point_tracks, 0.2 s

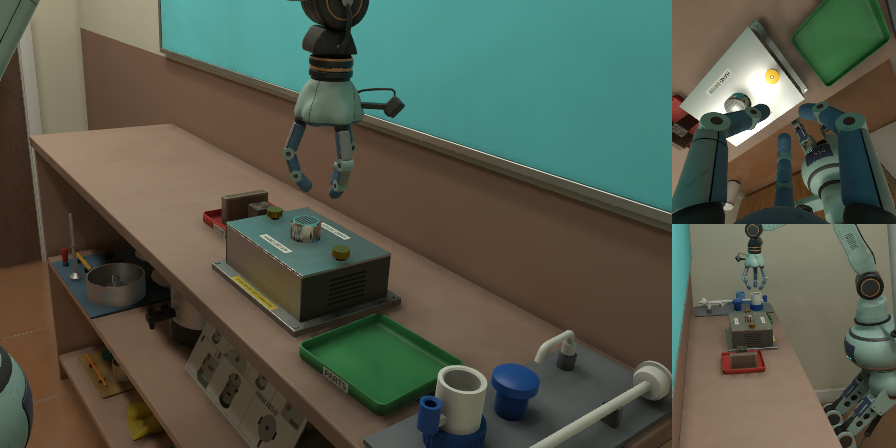R -14 -60 927, -5 93 37, -54 28 -79, 39, tips 0 -27 146, 24 14 146, -23 14 147. Base. Camera 502, 6 -93 -36
0: (328.7, 98.4, 0.883)
1: (336.0, 177.0, 0.951)
2: (313.5, 186.5, 0.904)
3: (0.000, -0.027, 0.146)
4: (0.024, 0.014, 0.146)
5: (-0.023, 0.014, 0.147)
base: (0.000, 0.000, 0.000)

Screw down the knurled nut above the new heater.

0: (326.8, 93.1, 0.878)
1: (333.9, 172.7, 0.945)
2: (311.2, 181.8, 0.899)
3: (0.000, -0.028, 0.146)
4: (0.025, 0.014, 0.147)
